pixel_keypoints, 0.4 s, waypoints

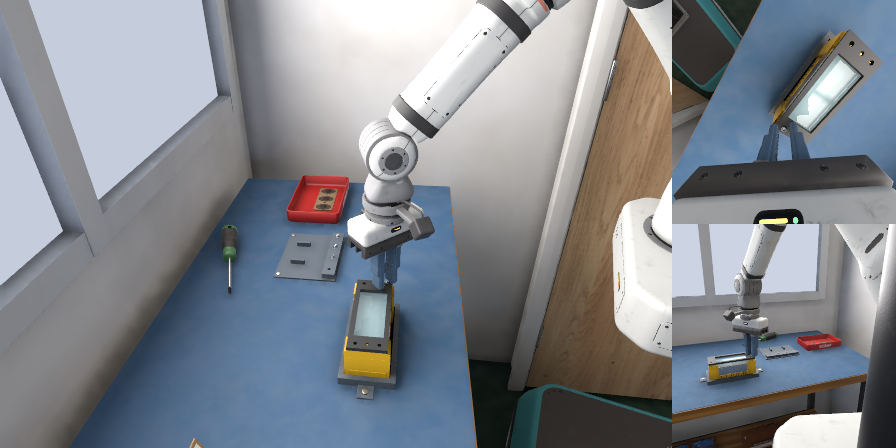R 79 86 768, 4 84 54, -84 32 -44, 15. Camera 1371, -3 -84 -54

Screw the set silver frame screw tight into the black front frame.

R549485500554578491542580509
